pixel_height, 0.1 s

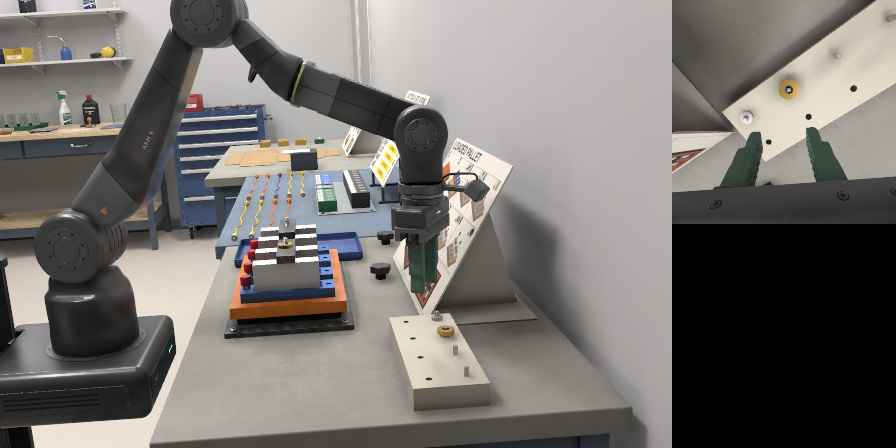R 115 339 1042, -1 100 0, -46 0 -89, 43. Base. Camera 454, -1 23 97, 100 6 0

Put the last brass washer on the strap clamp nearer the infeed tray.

R441297092499500499500 B500500500
